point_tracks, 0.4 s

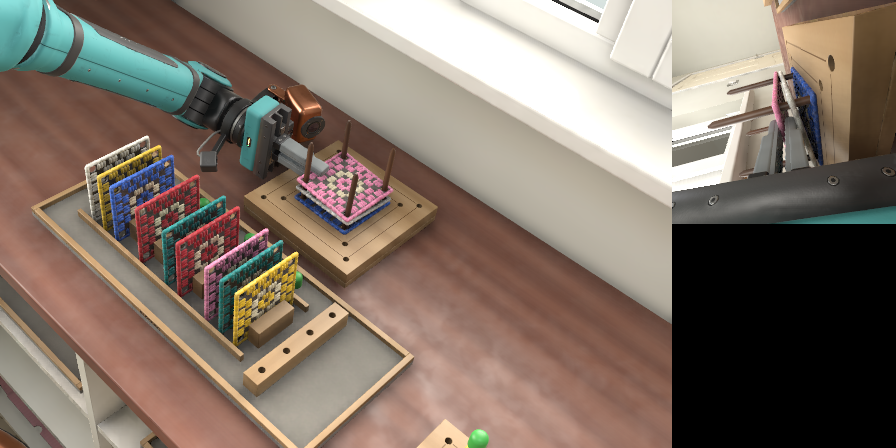R -26 -75 1116, 81 53 -26, -19 65 73, 5. Camera 1593, 11 -71 -70
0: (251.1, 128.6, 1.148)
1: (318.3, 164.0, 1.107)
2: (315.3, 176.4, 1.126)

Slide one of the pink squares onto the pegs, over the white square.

0: (250.7, 128.9, 1.148)
1: (319.7, 158.1, 1.098)
2: (313.1, 183.9, 1.137)
